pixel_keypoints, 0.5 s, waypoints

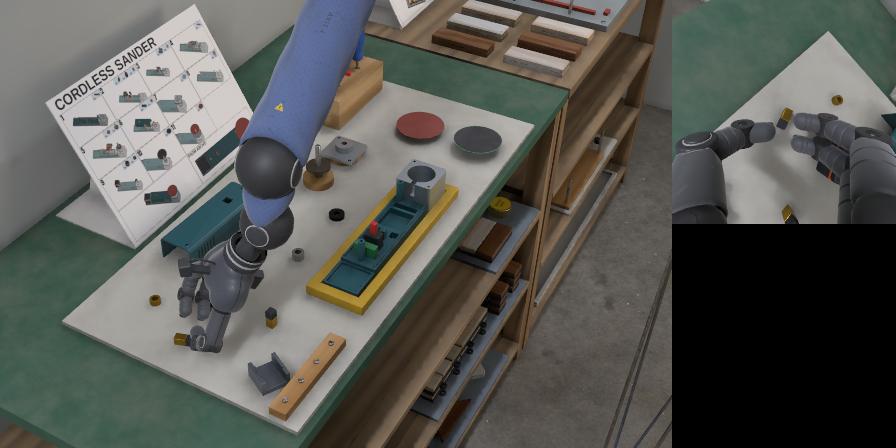R -224 159 1548, -48 61 63, -18 -77 61, 19, tips 0 -22 158, 15 20 160, -15 19 160. Base. Camera 1158, 0 -77 -63

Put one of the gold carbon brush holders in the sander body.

R383613518351690516349656517t500500500i500500500m500499500 B500500500
